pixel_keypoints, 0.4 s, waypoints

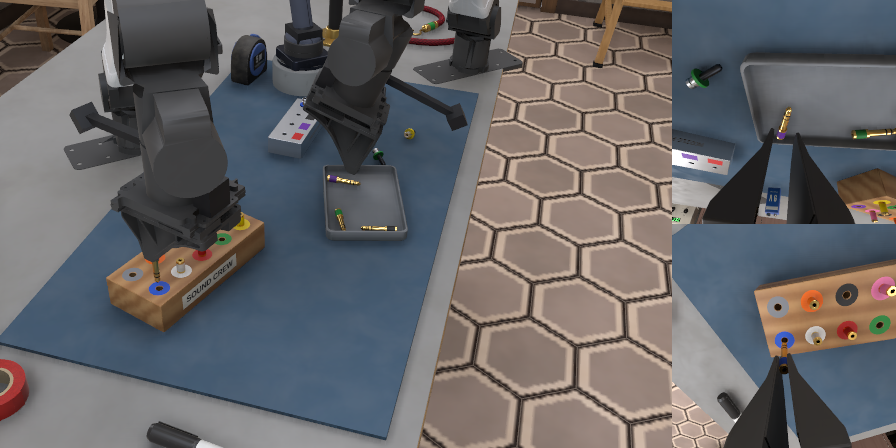R -185 25 773, -4 80 60, 52 -50 69, 8. L 25 -81 1012, -41 69 60, -17 59 -79, 19. Camera 583, 4 -80 -60

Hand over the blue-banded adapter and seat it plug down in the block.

R304394507311552510325537503 L558316510515435508519409511
